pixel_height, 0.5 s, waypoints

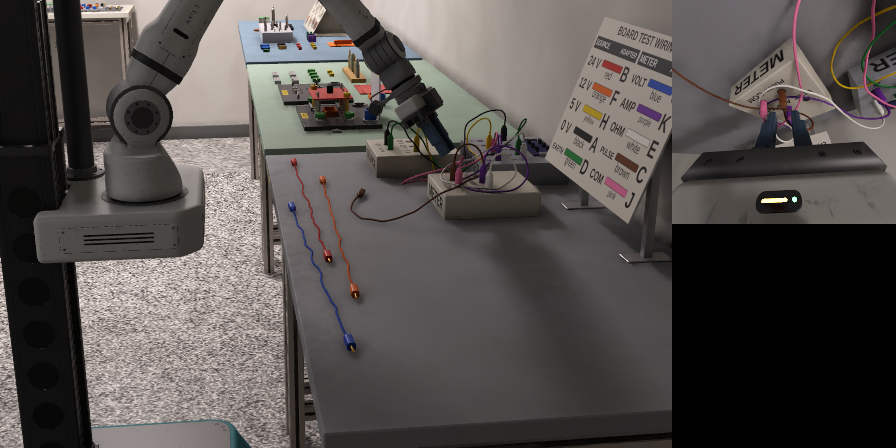R 216 474 1886, 55 81 -22, 44 -6 90, 20. Base. Camera 590, 0 32 95, 100 1 0

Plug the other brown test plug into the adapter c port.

R431115178539528519500 B500500500
